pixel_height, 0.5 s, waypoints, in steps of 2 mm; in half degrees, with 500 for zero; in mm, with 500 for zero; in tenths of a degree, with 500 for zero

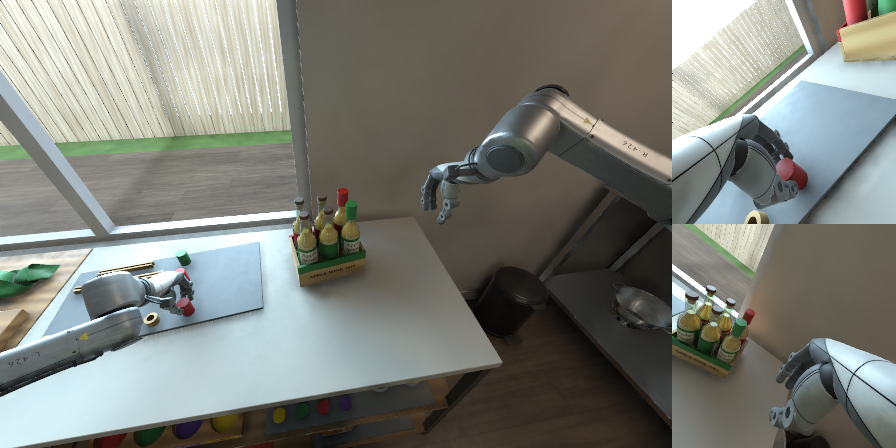R 226 355 462, 0 100 0, -17 0 99, 35, tips 14 25 134, 26 76 136, 7 77 135, -11 44 71. L -428 636 404, 0 100 0, 4 0 -100, 26, tips 15 -29 134, 26 -71 135, 6 -70 135, -11 -44 65. Base. Camera 1487, 0 65 76, 100 0 0

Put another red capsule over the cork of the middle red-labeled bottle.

R434210566500500500501t500500500m500501500r500500500 L176284463500503500485t501486497i499507498m500506498r500499496 B500500500
